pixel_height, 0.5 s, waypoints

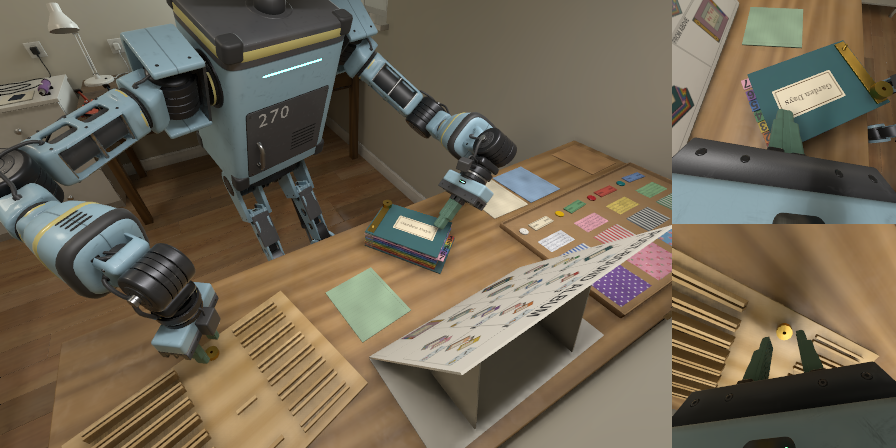R -254 549 265, 0 100 1, 12 -1 99, 34. L 236 533 556, -55 72 -42, -46 16 87, 0. Base. Camera 600, -2 69 73, 100 3 0

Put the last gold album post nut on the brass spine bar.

R210351026500500500466 L439223063501500500500
